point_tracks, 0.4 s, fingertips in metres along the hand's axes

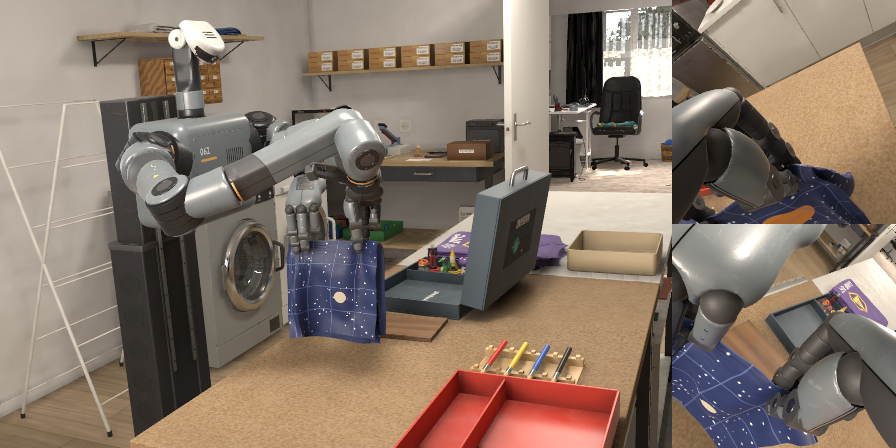R 44 38 1444, 4 98 19, 10 -19 98, 0, tips 17 37 123, 24 52 125, 6 49 123, -14 43 56. L -67 41 1456, 6 98 20, 9 -20 97, 0, tips 15 -36 124, 24 -52 125, 6 -52 125, -14 -43 56. Base. Camera 546, -5 -98 -19
0: (355.8, 180.6, 1.421)
1: (357.7, 244.2, 1.434)
2: (358.5, 241.9, 1.454)
3 thumb: (0.017, 0.037, 0.123)
4 index: (0.024, 0.052, 0.125)
5 middle: (0.006, 0.049, 0.123)
6 ring: (-0.014, 0.043, 0.056)
10: (295.6, 182.7, 1.432)
11: (300.7, 243.2, 1.466)
12: (299.3, 245.6, 1.447)
13 thumb: (0.015, -0.036, 0.124)
14 index: (0.024, -0.052, 0.125)
15 middle: (0.006, -0.052, 0.125)
16 ring: (-0.014, -0.043, 0.056)
base: (0.000, 0.000, 0.000)

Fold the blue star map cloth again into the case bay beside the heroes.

0: (355.6, 180.5, 1.421)
1: (357.7, 244.0, 1.434)
2: (358.4, 241.7, 1.454)
3 thumb: (0.021, 0.070, 0.108)
4 index: (0.022, 0.032, 0.116)
5 middle: (0.006, 0.036, 0.115)
6 ring: (-0.013, 0.042, 0.056)
10: (295.3, 182.6, 1.432)
11: (300.3, 243.1, 1.466)
12: (298.9, 245.6, 1.446)
13 thumb: (0.021, -0.070, 0.108)
14 index: (0.023, -0.034, 0.117)
15 middle: (0.006, -0.037, 0.116)
16 ring: (-0.013, -0.042, 0.056)
base: (-0.045, -0.004, 0.204)
